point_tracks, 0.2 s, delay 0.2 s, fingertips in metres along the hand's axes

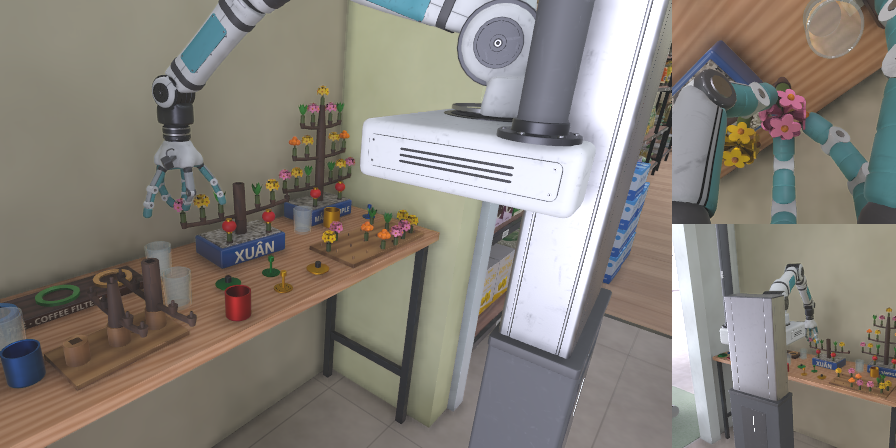R -364 -50 1043, -5 94 35, -66 -29 69, 28, tips 0 -21 146, 89 -29 145, 13 18 146, -13 18 146, -89 -29 145. Base. Camera 500, 5 -94 -34
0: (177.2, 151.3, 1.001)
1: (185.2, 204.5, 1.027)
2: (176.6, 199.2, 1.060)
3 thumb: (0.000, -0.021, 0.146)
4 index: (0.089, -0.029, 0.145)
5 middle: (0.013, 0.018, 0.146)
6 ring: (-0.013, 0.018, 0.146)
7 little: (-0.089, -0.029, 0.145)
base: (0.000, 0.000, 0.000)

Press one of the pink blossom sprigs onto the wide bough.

0: (177.9, 149.6, 1.001)
1: (186.2, 203.0, 1.025)
2: (177.0, 197.5, 1.061)
3 thumb: (0.000, -0.022, 0.145)
4 index: (0.090, -0.029, 0.144)
5 middle: (0.013, 0.019, 0.145)
6 ring: (-0.014, 0.020, 0.146)
7 little: (-0.090, -0.029, 0.145)
